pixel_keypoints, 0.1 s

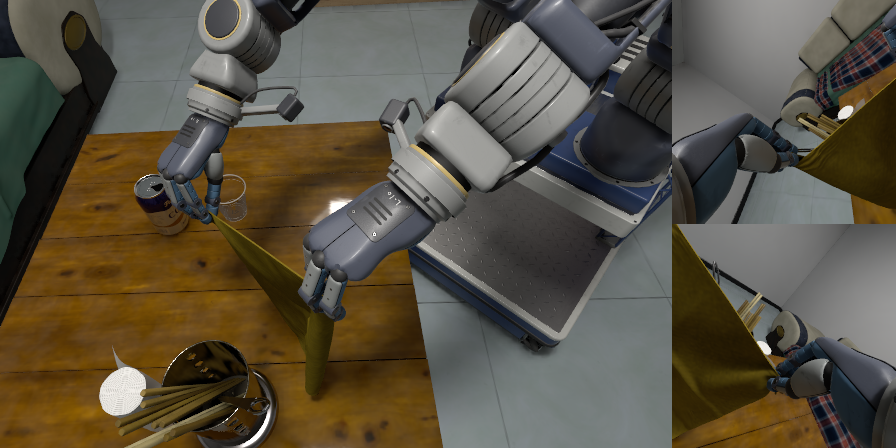R -164 -14 506, 0 80 60, -61 47 -63, 0, tips 12 32 105, 17 42 105, 3 39 106, -11 38 102. L -12 59 356, -27 71 65, 77 -25 59, 0, tips 10 -35 105, 16 -42 105, 4 -43 106, -11 -38 102. Camera 1217, -2 -57 -82

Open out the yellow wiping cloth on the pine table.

R324315437345459444330468440t502519493i499489495m501494497r500500500 L518461519484609508466621507t504484494i500510496m500506497r500500501
